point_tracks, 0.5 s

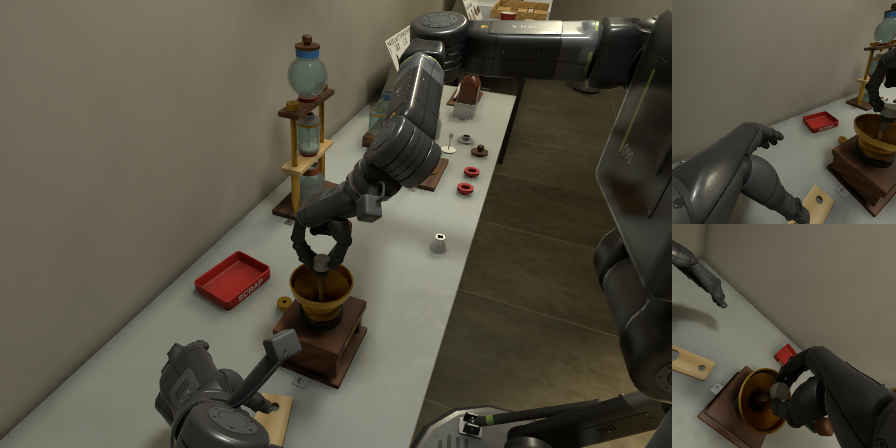R -22 55 677, -2 81 59, -95 -19 23, 20, tips 16 28 124, 24 63 125, 6 63 125, -10 40 61, -21 39 55. L -135 196 557, 18 37 91, 80 49 -35, 96, tips 15 12 123, 21 -106 124, 4 -106 125, -13 -107 122, -28 -104 102. Base. Camera 650, 2 -81 -58
0: (320.9, 192.9, 0.606)
1: (332.8, 261.1, 0.672)
2: (308.6, 255.6, 0.682)
3: (0.016, 0.028, 0.124)
4: (0.024, 0.063, 0.125)
5: (0.006, 0.063, 0.125)
6: (-0.010, 0.040, 0.061)
7: (-0.021, 0.039, 0.055)
10: (182.8, 370.7, 0.448)
11: (262.7, 404.9, 0.537)
12: (198.3, 349.2, 0.578)
13: (0.015, 0.012, 0.123)
14: (0.021, -0.106, 0.124)
15: (0.004, -0.106, 0.125)
16: (-0.013, -0.107, 0.122)
17: (-0.028, -0.104, 0.102)
base: (0.000, 0.000, 0.000)

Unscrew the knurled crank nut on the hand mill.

0: (320.3, 192.4, 0.607)
1: (327.0, 254.8, 0.684)
2: (314.2, 261.0, 0.671)
3: (0.015, 0.047, 0.118)
4: (0.023, 0.055, 0.123)
5: (0.006, 0.054, 0.122)
6: (-0.010, 0.041, 0.057)
7: (-0.021, 0.040, 0.052)
10: (182.9, 370.6, 0.448)
11: (262.7, 404.9, 0.537)
12: (198.3, 349.2, 0.578)
